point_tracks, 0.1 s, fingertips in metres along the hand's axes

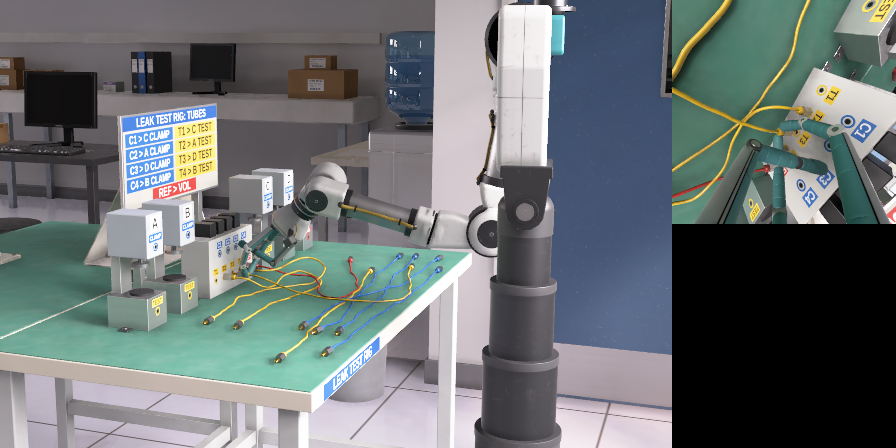R -201 108 2270, -62 67 41, -67 -73 17, 38, tips 0 53 154, 9 -6 196, -11 -4 197. Base. Camera 562, 0 -98 -18
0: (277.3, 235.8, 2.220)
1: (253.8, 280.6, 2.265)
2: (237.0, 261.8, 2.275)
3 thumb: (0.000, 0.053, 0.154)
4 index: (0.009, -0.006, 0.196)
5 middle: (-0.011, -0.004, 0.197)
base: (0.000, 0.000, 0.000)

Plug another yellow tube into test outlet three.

0: (276.8, 235.6, 2.221)
1: (250.8, 277.8, 2.267)
2: (238.4, 263.8, 2.274)
4 index: (0.001, -0.002, 0.194)
5 middle: (-0.002, -0.001, 0.195)
